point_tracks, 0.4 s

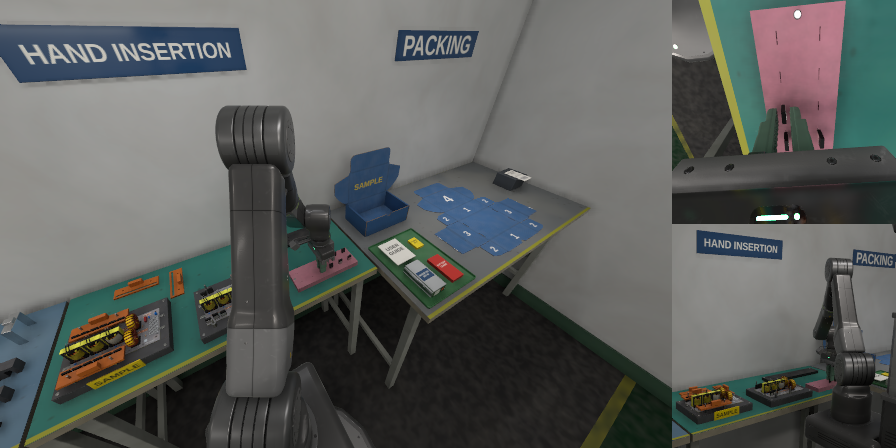R -52 155 854, 0 79 62, -52 -53 67, 13. Base. Camera 701, 0 -78 -62
0: (319.3, 241.4, 0.780)
1: (322.8, 269.1, 0.843)
2: (318.4, 263.0, 0.866)
base: (0.000, 0.000, 0.000)

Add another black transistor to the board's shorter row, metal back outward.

0: (319.2, 241.7, 0.781)
1: (321.8, 268.2, 0.849)
2: (319.1, 264.5, 0.862)
